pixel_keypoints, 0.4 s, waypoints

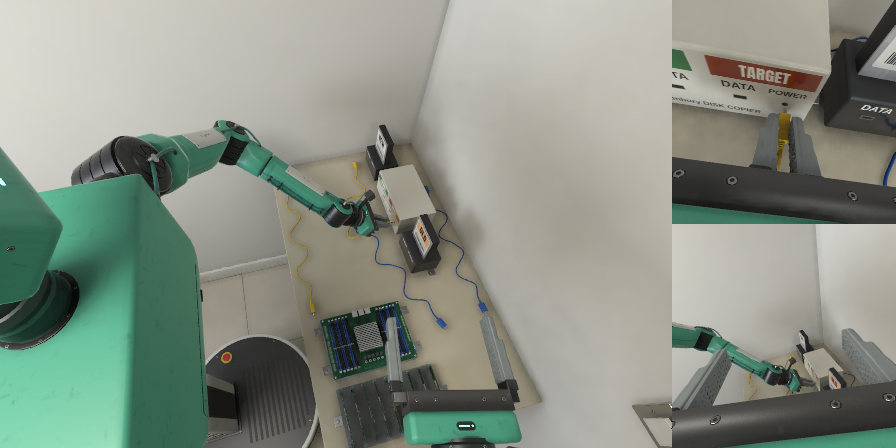R 130 131 417, -1 -81 58, 100 -1 0, 110. L 168 -5 1137, 79 14 60, 24 83 -51, 11. Base. Camera 1019, 0 -52 -85

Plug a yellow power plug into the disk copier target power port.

R624824501 L524487501550500503548492499 B500500500
